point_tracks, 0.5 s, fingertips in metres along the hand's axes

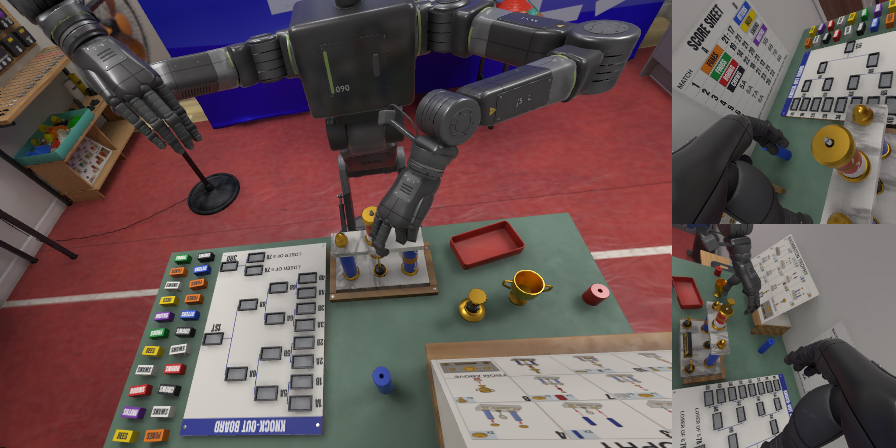R -265 -160 515, 19 57 80, 75 44 -49, 96, tips 15 -12 123, 21 106 124, 4 106 125, -13 107 122, -28 104 102. L 116 15 598, 18 58 79, 69 -65 32, 76, tips 15 -2 125, 23 -92 126, 6 -92 125, -10 -40 66, -21 -39 60. Base. Camera 1641, -18 -58 -80
0: (118.1, 50.6, 0.420)
1: (155.2, 115.2, 0.544)
2: (190.9, 135.8, 0.487)
3 thumb: (0.015, -0.012, 0.123)
4 index: (0.021, 0.106, 0.124)
5 middle: (0.004, 0.106, 0.125)
6 ring: (-0.013, 0.107, 0.122)
7 little: (-0.028, 0.104, 0.102)
10: (394.4, 188.6, 0.503)
11: (411.8, 214.8, 0.613)
12: (379.8, 247.9, 0.583)
13 thumb: (0.015, -0.002, 0.125)
14 index: (0.023, -0.092, 0.126)
15 middle: (0.006, -0.092, 0.125)
16 ring: (-0.010, -0.040, 0.066)
17 little: (-0.021, -0.039, 0.060)
base: (0.000, 0.000, 0.000)

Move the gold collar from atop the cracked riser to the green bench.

0: (118.0, 50.7, 0.420)
1: (155.1, 115.3, 0.544)
2: (190.8, 135.8, 0.487)
10: (361.9, 158.1, 0.507)
11: (385.4, 189.3, 0.617)
12: (352.1, 221.1, 0.587)
13 thumb: (0.015, -0.001, 0.125)
16 ring: (-0.010, -0.040, 0.065)
17 little: (-0.021, -0.040, 0.060)
